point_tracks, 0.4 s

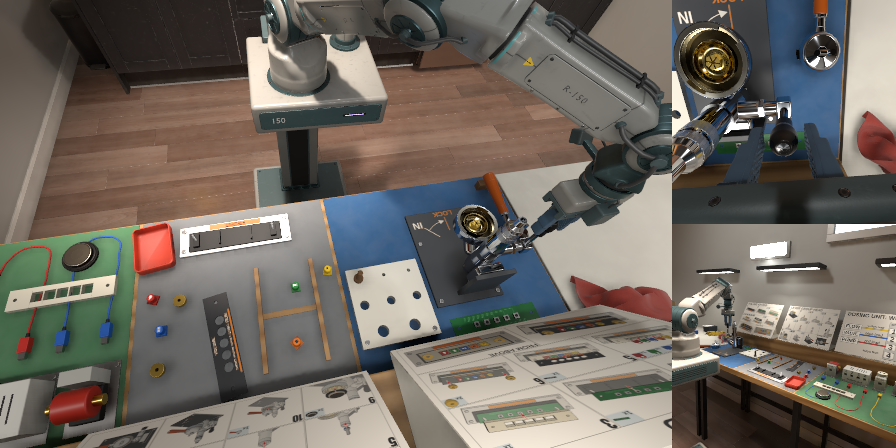R 401 2 610, -6 49 87, 97 -17 17, 38. Base. Camera 707, 6 -50 -87
0: (597.6, 186.4, 0.506)
1: (535.4, 226.9, 0.605)
2: (561.9, 221.8, 0.615)
base: (0.000, 0.000, 0.000)

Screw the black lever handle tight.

0: (598.2, 186.9, 0.506)
1: (537.2, 229.1, 0.603)
2: (561.1, 220.1, 0.617)
